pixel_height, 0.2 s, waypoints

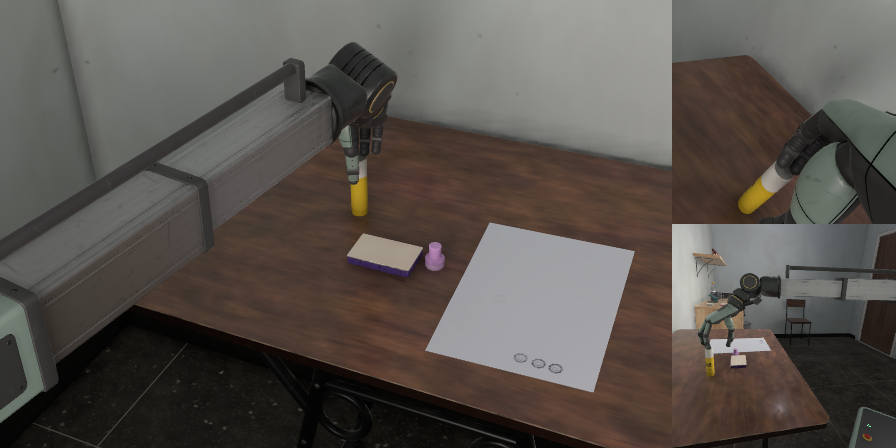R -3 741 1208, -2 100 8, 10 -8 99, 50, tips 15 14 124, 21 78 126, 5 79 126, -12 79 122. Camera 850, -2 58 82, 100 4 0

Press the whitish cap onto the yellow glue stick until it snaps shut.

R354158113497500501499t500499500i500500499m501499501r500500500
